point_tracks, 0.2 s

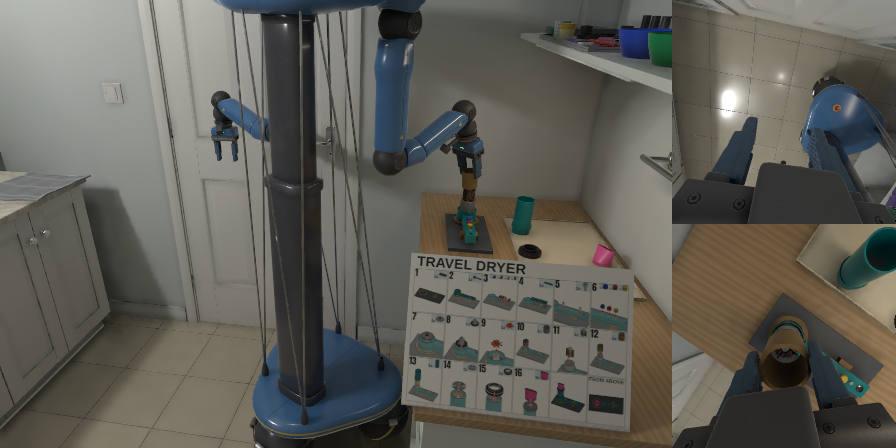R 459 -178 1633, 25 79 56, 59 34 -74, 50. L -434 -265 1910, 0 91 42, 99 7 -15, 56. Base. Camera 1547, 0 -91 -42
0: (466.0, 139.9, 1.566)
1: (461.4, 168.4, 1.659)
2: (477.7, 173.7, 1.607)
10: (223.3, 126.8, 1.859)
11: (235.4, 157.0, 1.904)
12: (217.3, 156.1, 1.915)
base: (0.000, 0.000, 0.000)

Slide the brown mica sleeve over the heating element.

0: (466.4, 140.5, 1.568)
1: (462.9, 169.2, 1.658)
2: (476.9, 173.8, 1.613)
10: (223.3, 126.8, 1.859)
11: (235.5, 157.0, 1.904)
12: (217.3, 156.1, 1.915)
